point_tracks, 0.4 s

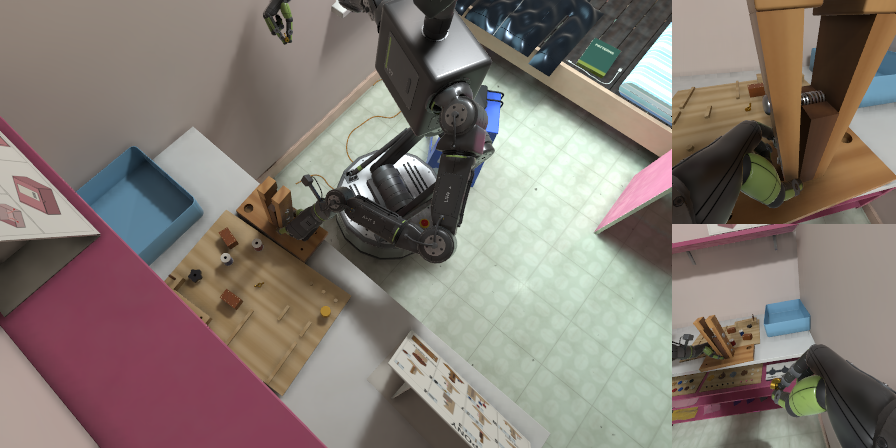R -153 -562 1279, 30 85 44, -90 41 -18, 0, tips 18 38 125, 16 52 126, 6 44 65, -10 42 57, -22 42 52. L -152 -3 1309, -47 -2 88, 58 -76 30, 27, tips 20 -19 124, 22 -77 126, 7 -45 63, -10 -42 56, -22 -42 51. Base. Camera 1261, 1 -36 -93
0: (270.3, -4.4, 1.227)
1: (287.7, 37.3, 1.281)
2: (281.6, 39.4, 1.278)
3: (0.018, 0.038, 0.125)
4: (0.016, 0.052, 0.126)
5: (0.006, 0.044, 0.065)
6: (-0.010, 0.042, 0.057)
7: (-0.022, 0.042, 0.052)
10: (301.6, 222.8, 1.203)
11: (290.8, 216.4, 1.316)
12: (281.5, 227.9, 1.302)
13: (0.020, -0.019, 0.124)
14: (0.022, -0.077, 0.126)
15: (0.007, -0.045, 0.063)
16: (-0.010, -0.042, 0.056)
17: (-0.022, -0.042, 0.051)
base: (0.000, 0.000, 0.000)

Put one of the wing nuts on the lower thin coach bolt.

0: (270.4, -4.4, 1.227)
1: (287.8, 37.3, 1.281)
2: (281.8, 39.4, 1.278)
3: (0.019, 0.046, 0.122)
4: (0.017, 0.044, 0.123)
10: (313.0, 231.2, 1.194)
11: (299.8, 225.9, 1.305)
12: (293.4, 233.7, 1.295)
13: (0.024, -0.059, 0.109)
14: (0.020, -0.037, 0.111)
15: (0.007, -0.044, 0.063)
